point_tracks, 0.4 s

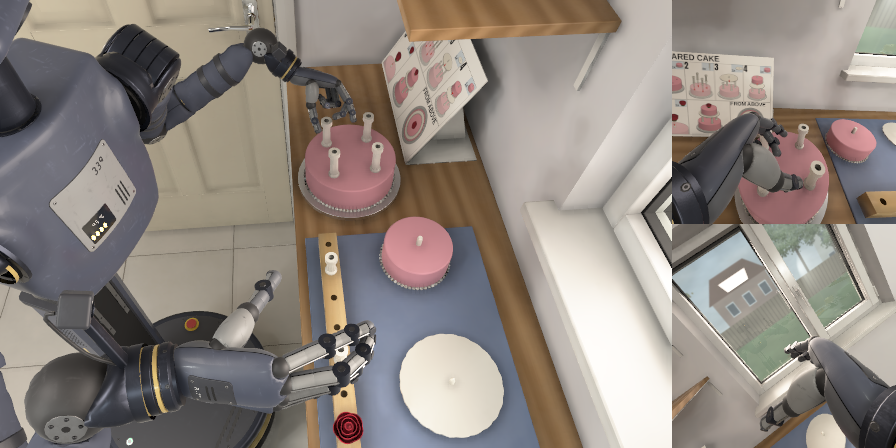R -21 80 483, 63 -49 61, 78 38 -50, 96, tips 15 -12 123, 21 106 124, 4 106 125, -13 107 122, -28 104 102. L -4 -230 1115, 28 92 28, -93 33 -15, 50, tips 15 -7 126, 21 -89 127, 5 -55 110, -10 -41 66, -21 -39 59. Base. Camera 980, 2 -57 -82
0: (218.6, 391.6, 0.410)
1: (271.0, 279.6, 0.512)
2: (362.0, 334.8, 0.454)
3: (0.015, -0.012, 0.123)
4: (0.021, 0.106, 0.124)
5: (0.004, 0.106, 0.125)
6: (-0.013, 0.107, 0.122)
7: (-0.028, 0.104, 0.102)
10: (317.7, 66.3, 1.082)
11: (318.5, 124.9, 1.110)
12: (347.6, 115.7, 1.121)
13: (0.015, -0.007, 0.126)
14: (0.021, -0.089, 0.127)
15: (0.005, -0.055, 0.110)
16: (-0.010, -0.041, 0.066)
17: (-0.021, -0.039, 0.059)
base: (0.000, 0.000, 0.000)

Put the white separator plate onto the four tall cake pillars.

0: (218.7, 391.6, 0.410)
1: (271.1, 279.7, 0.512)
2: (362.1, 334.8, 0.454)
10: (317.7, 66.3, 1.082)
11: (314.0, 126.4, 1.108)
12: (352.1, 114.3, 1.122)
13: (0.015, 0.011, 0.124)
14: (0.015, -0.106, 0.123)
15: (0.006, -0.043, 0.075)
